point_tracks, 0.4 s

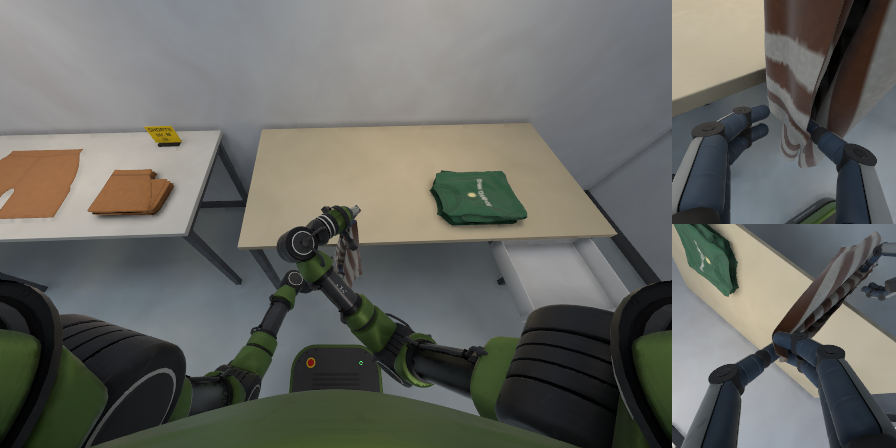R 40 -13 699, 34 -6 94, -70 65 29, 0, tips 0 -8 143, 12 -2 144, -12 3 146. L -6 167 978, 37 -31 88, 87 46 -20, 32, tips 0 25 146, 12 -24 147, -12 -24 146. Base. Head 0 57. Camera 1714, 0 -54 -84
0: (334.8, 220.5, 0.586)
1: (350.9, 216.3, 0.696)
2: (346.1, 220.7, 0.702)
3: (0.000, -0.008, 0.143)
4: (0.012, -0.002, 0.144)
5: (-0.012, 0.003, 0.146)
10: (321.5, 277.9, 0.873)
11: (339.0, 266.2, 0.973)
12: (328.1, 260.0, 0.983)
13: (0.000, 0.025, 0.146)
14: (0.012, -0.024, 0.147)
15: (-0.012, -0.024, 0.146)
base: (0.000, 0.000, 0.000)
head: (0.001, 1.002)

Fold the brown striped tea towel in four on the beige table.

0: (334.8, 220.5, 0.586)
1: (350.9, 216.2, 0.696)
2: (346.1, 220.7, 0.702)
3: (0.000, 0.018, 0.127)
4: (0.012, -0.020, 0.133)
5: (-0.012, -0.020, 0.133)
10: (321.8, 278.5, 0.871)
11: (339.5, 266.9, 0.971)
12: (328.1, 260.4, 0.982)
13: (0.000, 0.027, 0.145)
14: (0.012, -0.025, 0.147)
15: (-0.012, -0.026, 0.146)
head: (-0.001, 1.003)
